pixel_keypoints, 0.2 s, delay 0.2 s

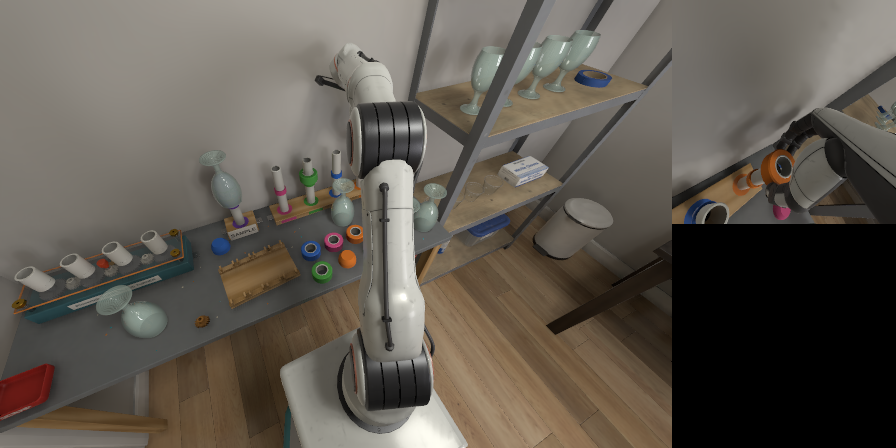R 100 -321 934, 3 68 74, 57 -62 55, 59, tips 21 24 177, 34 104 178, 9 105 178, -14 61 79, -31 60 72. Base. Camera 763, 0 -65 -76

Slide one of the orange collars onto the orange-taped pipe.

R527333534521387536530375526t501517498i499494499m500491498r500500500l501499501 B500500500
